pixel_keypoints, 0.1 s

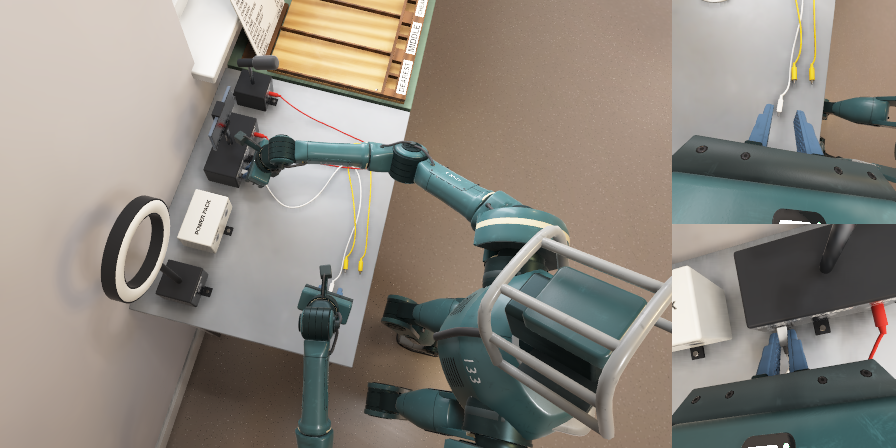R -236 -139 1245, -53 15 84, 24 -92 32, 12. L -12 159 1098, 11 -17 98, 95 31 -6, 30. Base. Camera 1985, 5 -33 -94

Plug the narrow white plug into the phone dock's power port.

R427404501407425501409416498 L487623501504602500484593500 B500500500
